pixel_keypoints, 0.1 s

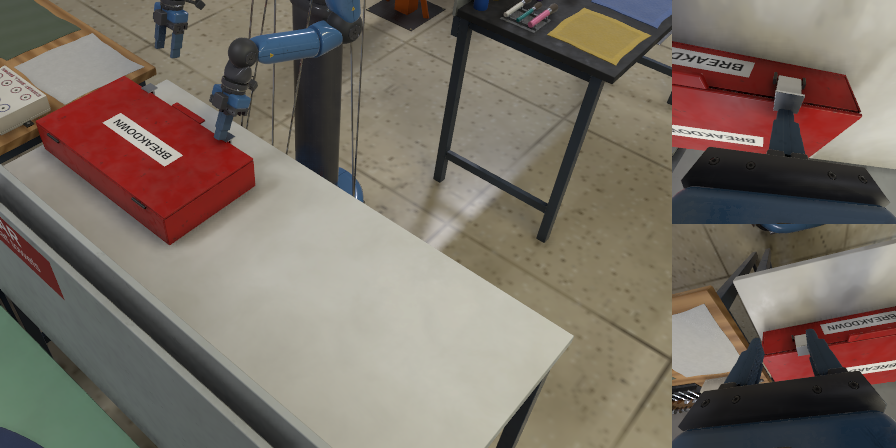R -485 -503 2037, -22 82 53, 74 50 -46, 60. L -301 -234 1853, -32 86 41, 75 49 -45, 0. Base. Camera 1305, 3 -69 -72

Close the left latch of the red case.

R335178499322231499340247499 L395312505386377505381372505 B500500500
